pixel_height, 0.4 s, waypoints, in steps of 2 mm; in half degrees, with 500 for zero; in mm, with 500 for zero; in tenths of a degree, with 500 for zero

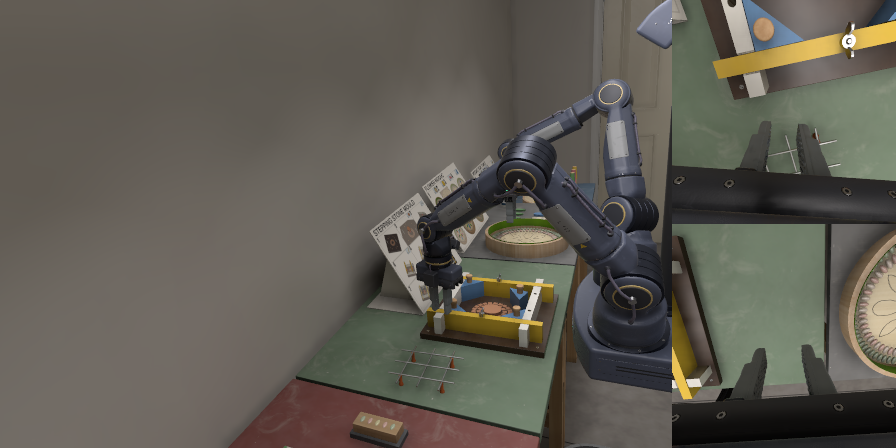R 514 547 1547, 0 100 0, 48 0 88, 36. L 193 624 1137, 0 100 0, 70 0 -72, 26. Base. Camera 1564, -4 30 95, 99 13 0

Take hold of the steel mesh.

R510216509 L421352451500460500500 B500500500
